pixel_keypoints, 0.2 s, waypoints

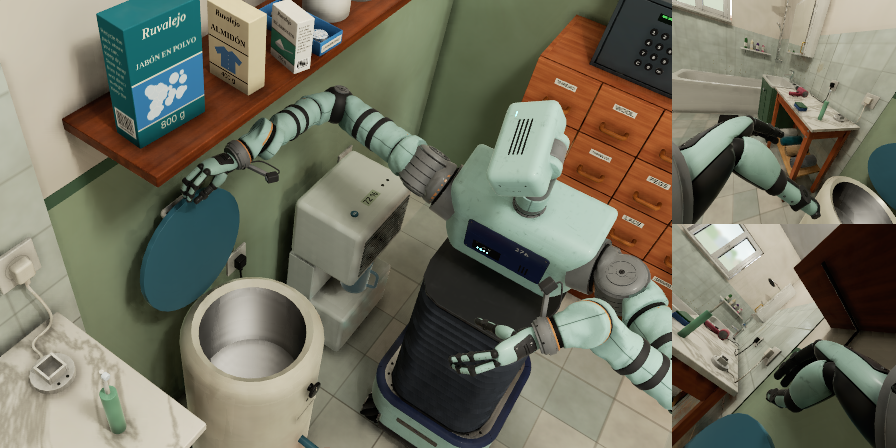R -294 -55 1337, -59 79 15, -44 -17 -88, 14, tips 13 26 105, 18 53 105, 4 52 105. L 229 204 1126, -74 -4 67, 55 -60 58, 81, tips 13 10 103, 18 -89 104, 3 -89 105. Camera 1984, 11 -67 -73

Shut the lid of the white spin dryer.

R374373535345440537332429538t500500500i500500500m500500500 L695691500642644500617704499
